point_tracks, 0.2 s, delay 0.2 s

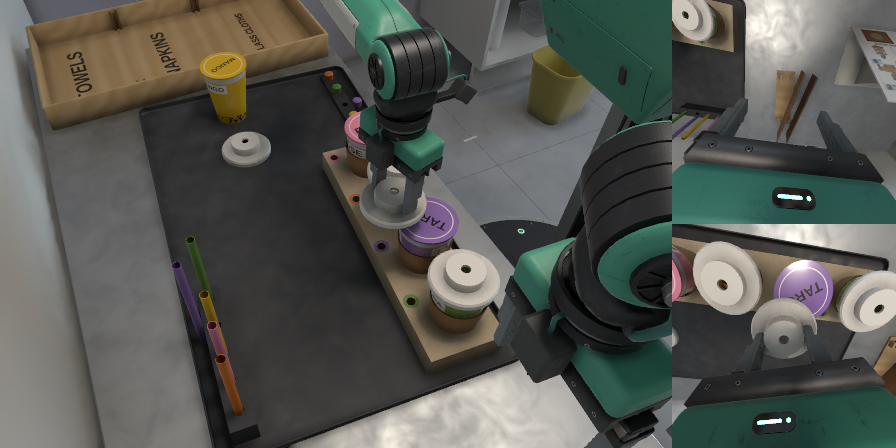R 82 -45 797, 0 65 76, 62 60 -51, 54. L 164 129 440, 1 64 77, 35 72 -61, 99. Camera 1516, -1 -65 -76
0: (400.7, 124.3, 0.706)
1: (375.9, 176.2, 0.816)
2: (411.2, 206.1, 0.778)
10: (599.5, 308.1, 0.348)
11: (593.0, 464.2, 0.404)
12: (505.0, 326.3, 0.476)

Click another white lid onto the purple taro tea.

0: (440.7, 133.6, 0.713)
1: (411.0, 184.6, 0.823)
2: (448.0, 213.8, 0.785)
10: (599.3, 307.9, 0.348)
11: (592.9, 464.0, 0.404)
12: (504.9, 326.2, 0.476)
